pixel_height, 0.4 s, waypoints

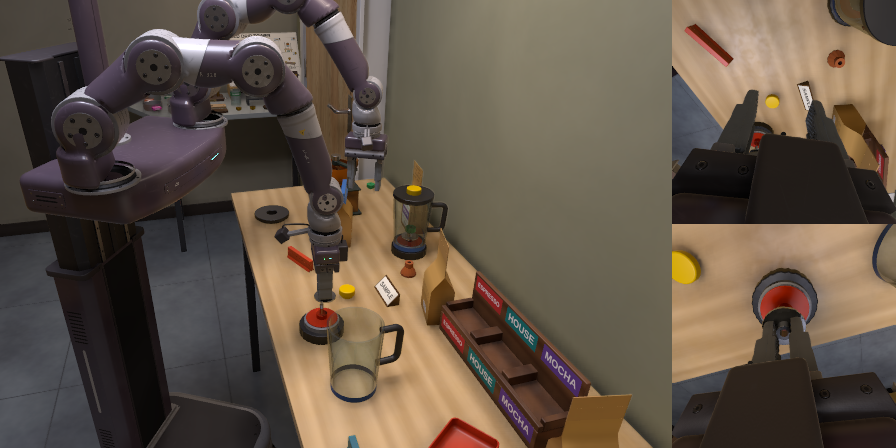R -16 638 929, 0 100 0, 14 0 -99, 16. L 78 497 1188, 0 100 0, 97 0 -24, 54. Base. Camera 746, 1 46 89, 100 -1 0

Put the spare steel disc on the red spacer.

R323291104500500500485 L363183248 B500500500
